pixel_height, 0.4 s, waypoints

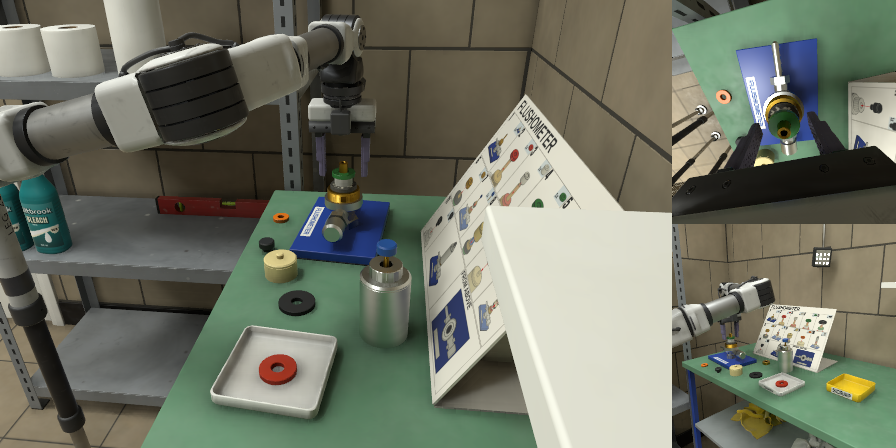R 10 347 858, 1 100 1, 99 -1 -11, 63. Base. Camera 477, -1 47 88, 100 1 0

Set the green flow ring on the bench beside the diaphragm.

R343167130500500500467 B500500500
